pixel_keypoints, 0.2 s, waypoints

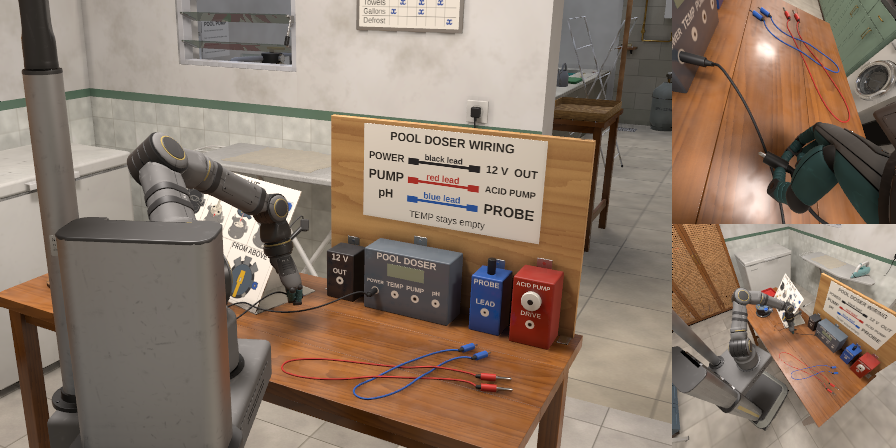R -98 168 1660, -4 71 70, 36 66 -66, 2, tips 15 28 90, 15 48 91, 5 38 53. Base. Camera 725, 0 -95 -31

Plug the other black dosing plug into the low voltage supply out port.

R483557519474599521478607525t503519489i503483489m500500501
